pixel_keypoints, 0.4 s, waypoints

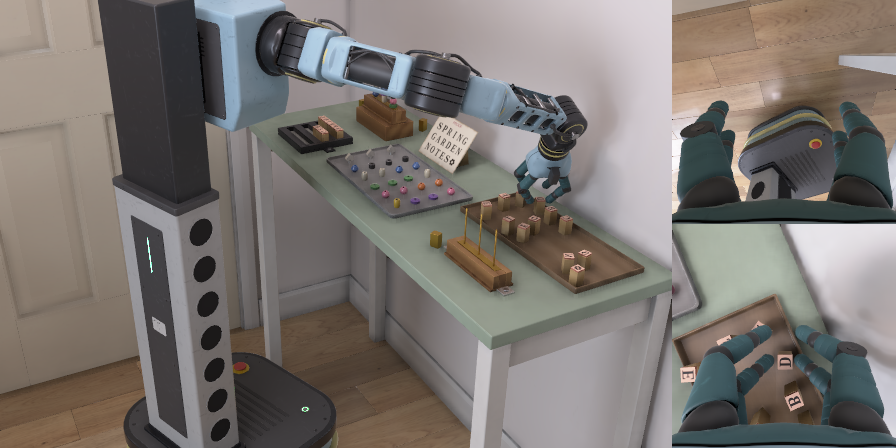R 414 -68 1731, -1 56 83, 100 -3 4, 24, tips 19 -21 131, 19 20 131, -19 20 131, -19 -19 131. L -436 105 2287, 1 88 47, 95 -15 26, 112, tips 19 66 131, 19 -66 131, -19 -66 131, -19 66 131. Base. Camera 1626, -1 -88 -47

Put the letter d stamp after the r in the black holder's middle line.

R713395500692450500707449500t500507499i500493498m500492499r500508499 L335498500363550500315562500 B500500500
